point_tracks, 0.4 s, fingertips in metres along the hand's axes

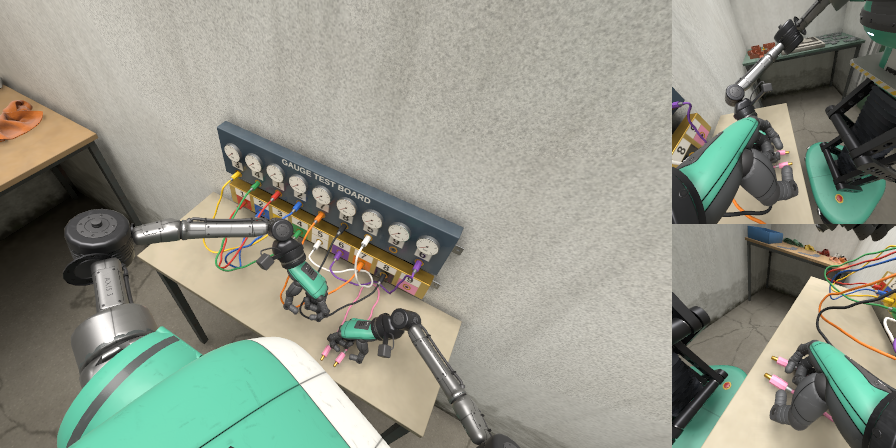R 21 361 927, -26 84 47, -88 -41 23, 15, tips 17 26 106, 17 68 108, 6 43 74, -10 41 66, -21 39 60. L -78 222 803, -23 89 40, -94 -31 15, 15, tips 17 -26 107, 17 -68 108, 6 -43 74, -10 -40 66, -22 -39 59. Base. Camera 967, 8 -63 -77
0: (355.6, 323.9, 0.870)
1: (348.5, 357.6, 0.923)
2: (337.1, 351.2, 0.931)
3 thumb: (0.017, 0.026, 0.106)
4 index: (0.017, 0.068, 0.108)
5 middle: (0.006, 0.043, 0.074)
6 ring: (-0.010, 0.041, 0.066)
7 little: (-0.021, 0.039, 0.060)
10: (312.6, 274.6, 0.755)
11: (295.4, 313.6, 0.806)
12: (309.1, 318.8, 0.800)
13 thumb: (0.017, -0.026, 0.107)
14 index: (0.017, -0.068, 0.108)
15 middle: (0.006, -0.043, 0.074)
16 ring: (-0.010, -0.040, 0.066)
17 little: (-0.022, -0.039, 0.059)
base: (0.000, 0.000, 0.000)

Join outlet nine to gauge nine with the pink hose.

0: (352.3, 329.0, 0.879)
1: (346.5, 361.2, 0.935)
2: (335.0, 355.0, 0.943)
3 thumb: (0.017, 0.025, 0.106)
4 index: (0.017, 0.069, 0.108)
6 ring: (-0.010, 0.040, 0.066)
7 little: (-0.022, 0.040, 0.059)
10: (312.6, 274.6, 0.755)
11: (295.4, 313.5, 0.806)
12: (309.0, 318.8, 0.800)
14 index: (0.017, -0.069, 0.108)
16 ring: (-0.010, -0.041, 0.066)
17 little: (-0.021, -0.039, 0.058)
